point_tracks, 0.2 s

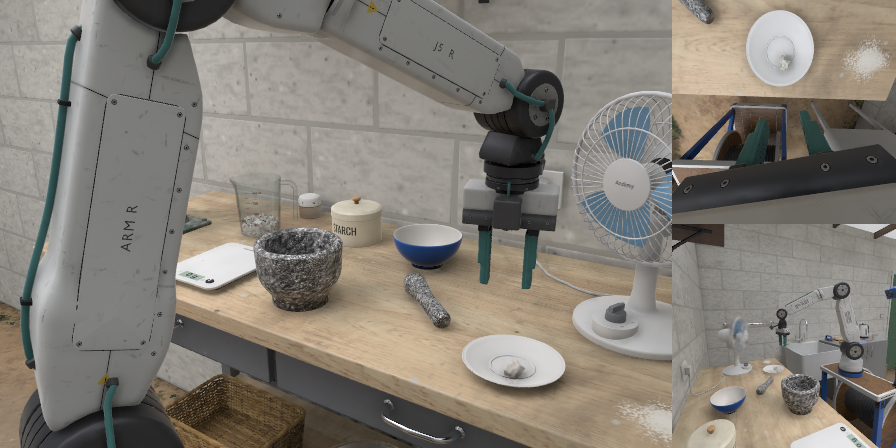R 221 67 782, 3 95 31, 93 9 -35, 42. Camera 1386, -3 -95 -31
0: (510.6, 185.2, 0.745)
1: (480.6, 271.9, 0.793)
2: (529.5, 277.5, 0.771)

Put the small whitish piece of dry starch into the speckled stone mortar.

0: (516.2, 212.2, 0.781)
1: (487.7, 293.7, 0.829)
2: (534.6, 298.8, 0.809)
